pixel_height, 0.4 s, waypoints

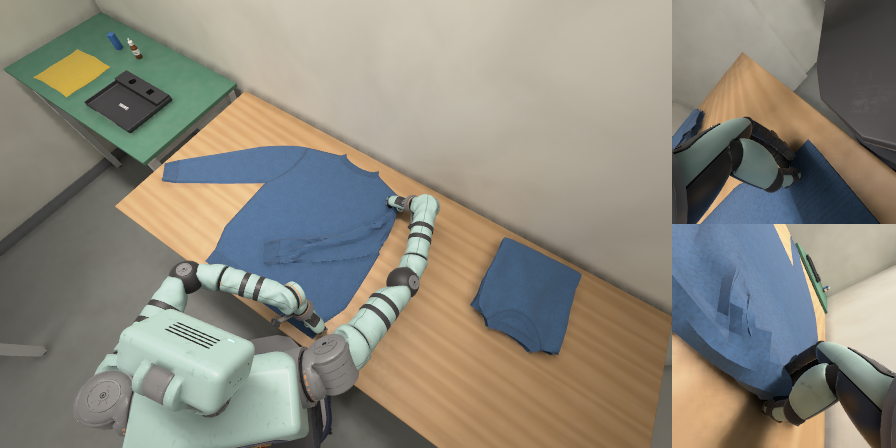R 235 1034 564, 8 96 25, -84 -7 54, 19, tips 12 18 104, 17 51 106, 3 49 106. L -58 1035 116, -5 100 3, -83 -6 55, 9, tips 13 -28 105, 17 -52 105, 4 -47 105. Base. Camera 1048, 1 90 43, 100 -1 0

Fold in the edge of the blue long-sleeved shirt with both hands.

R391206012500500500483t501509500i500490499m500490499 L314325011500500501491t500493500i500508500m500509500 B500500500
